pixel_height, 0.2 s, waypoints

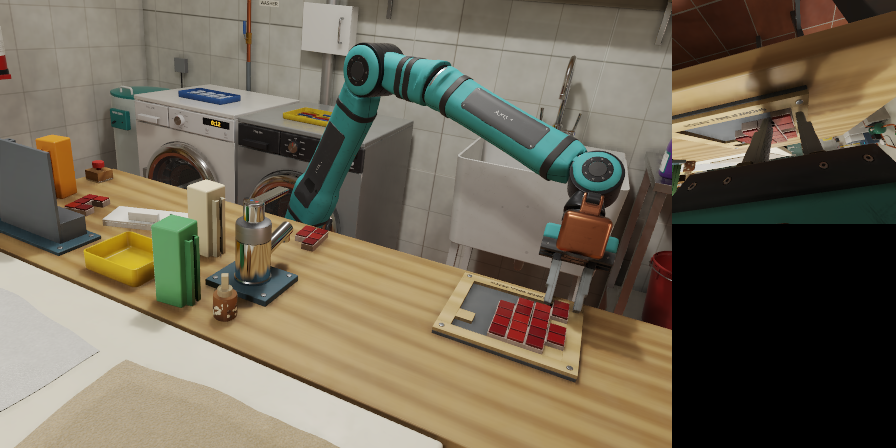R 407 412 702, -30 75 -59, 89 0 -45, 33. Camera 441, 3 40 92, 100 -8 0

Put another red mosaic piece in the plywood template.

R565286054500500500500
